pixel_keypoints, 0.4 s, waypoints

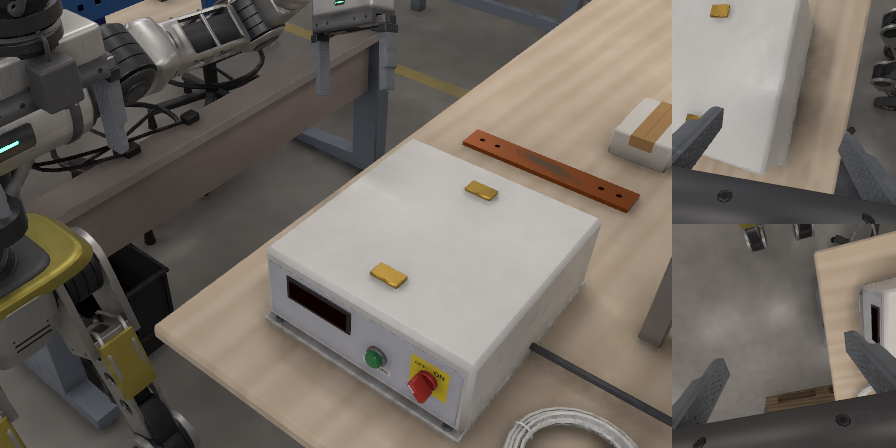R -239 -49 631, 0 76 65, 63 -50 59, 110. L 24 -191 996, 2 99 12, -71 -7 70, 110. Camera 725, 0 -76 -65

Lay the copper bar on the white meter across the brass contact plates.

R187224500 L555185567529322533614291579
